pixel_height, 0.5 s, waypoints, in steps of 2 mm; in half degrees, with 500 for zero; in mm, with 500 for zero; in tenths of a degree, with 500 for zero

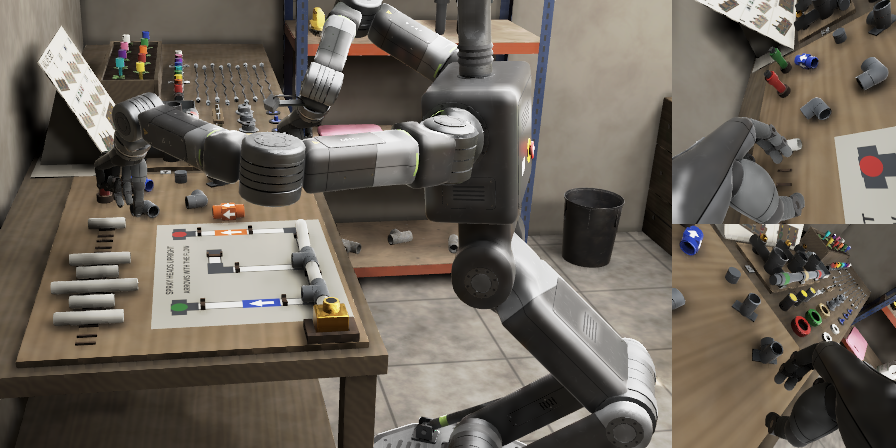R -73 623 1826, 5 100 3, -50 0 86, 34, tips 15 22 124, 24 71 126, 6 72 126, -10 41 66, -22 39 59. L -366 625 1583, 0 100 0, 57 0 -82, 44, tips 15 -17 124, 24 -76 125, 7 -76 125, -10 -40 66, -21 -39 60. Base. Camera 1571, 1 38 92, 100 -2 0

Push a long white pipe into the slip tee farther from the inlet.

R297187469498439502521t500490500i500510500m500510500r500500500l500500500 L183222480507489491501t500499500r500500500l501501500 B500500500
